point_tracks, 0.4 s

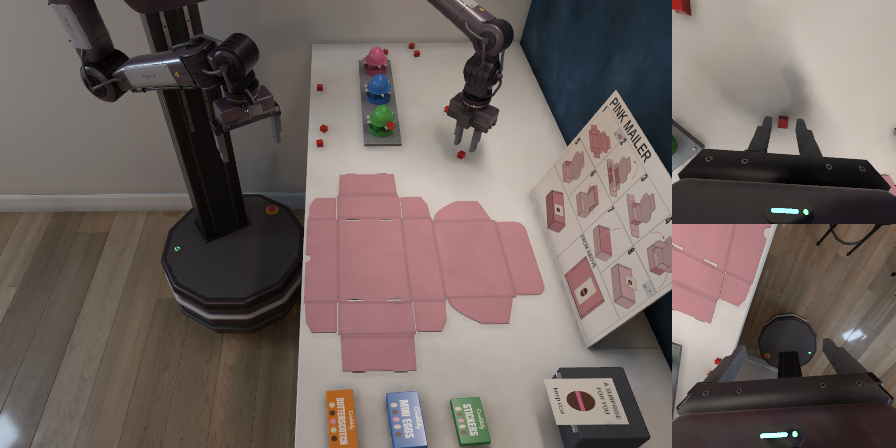R -180 -166 1094, 0 66 75, -86 38 -33, 110. L 331 -206 1317, 1 66 75, 75 49 -44, 34. Base. Camera 1698, -1 -66 -75
0: (242.0, 97.0, 1.003)
1: (277.6, 134.7, 1.115)
2: (221.2, 154.9, 1.072)
10: (473.7, 103.1, 1.226)
11: (473.8, 146.7, 1.305)
12: (455.6, 137.8, 1.328)
base: (0.000, 0.000, 0.000)

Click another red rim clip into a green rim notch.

0: (242.1, 97.0, 1.003)
1: (277.6, 134.7, 1.115)
2: (221.2, 155.0, 1.072)
10: (472.2, 107.0, 1.235)
11: (472.3, 150.2, 1.314)
12: (454.4, 141.1, 1.338)
